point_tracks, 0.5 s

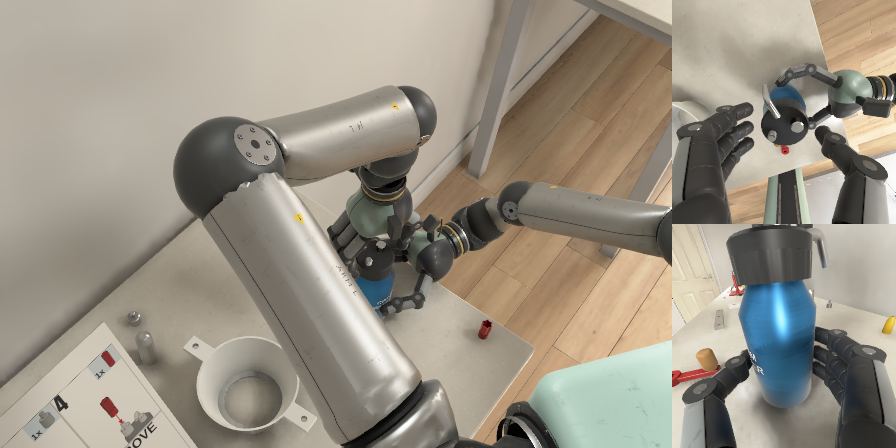R 61 104 1276, -83 48 -28, -55 -68 48, 63, tips 0 -42 144, 23 38 146, 0 38 146, -23 38 146. L 58 40 1178, -3 59 81, 92 -29 25, 71, tips 0 46 144, 23 -43 147, 0 -43 146, -23 -43 146. Base. Camera 1139, 4 -59 -80
0: (431.4, 251.2, 1.310)
1: (387.0, 305.8, 1.257)
2: (358.0, 269.0, 1.296)
3: (0.000, -0.042, 0.144)
4: (0.023, 0.038, 0.146)
5: (0.000, 0.038, 0.146)
6: (-0.023, 0.038, 0.146)
10: (380.1, 200.7, 1.081)
11: (401.3, 240.5, 1.189)
12: (345.8, 258.7, 1.166)
13: (0.000, 0.046, 0.144)
14: (0.023, -0.043, 0.147)
15: (0.000, -0.043, 0.146)
16: (-0.023, -0.043, 0.146)
base: (0.000, 0.000, 0.000)

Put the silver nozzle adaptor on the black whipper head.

0: (431.5, 251.4, 1.309)
1: (384.5, 302.7, 1.260)
2: (360.5, 272.4, 1.292)
3: (0.000, -0.008, 0.135)
4: (0.023, 0.019, 0.143)
5: (0.000, 0.019, 0.143)
6: (-0.023, 0.019, 0.143)
10: (383.0, 183.7, 1.051)
11: (404.1, 226.4, 1.159)
12: (347.8, 244.5, 1.137)
13: (0.000, 0.045, 0.144)
